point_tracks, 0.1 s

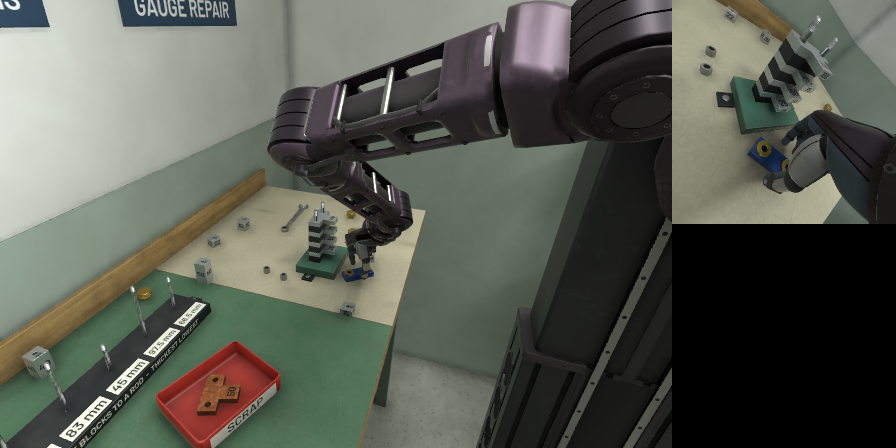R 48 93 829, -2 88 47, -37 -44 82, 28, tips 13 11 105, 13 68 106, 5 37 62, -9 34 55, -18 33 50. Base. Camera 1344, 2 -88 -47
0: (360.3, 216.5, 0.773)
1: (362.2, 272.0, 0.809)
2: (352.9, 260.2, 0.848)
3: (0.013, 0.011, 0.105)
4: (0.013, 0.068, 0.106)
5: (0.005, 0.037, 0.062)
6: (-0.009, 0.034, 0.055)
7: (-0.018, 0.033, 0.050)
base: (0.000, 0.000, 0.000)

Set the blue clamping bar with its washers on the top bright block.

0: (359.8, 219.0, 0.775)
1: (361.0, 273.4, 0.814)
2: (353.0, 263.0, 0.849)
3: (0.013, 0.017, 0.104)
4: (0.013, 0.060, 0.105)
6: (-0.009, 0.034, 0.054)
7: (-0.017, 0.033, 0.049)
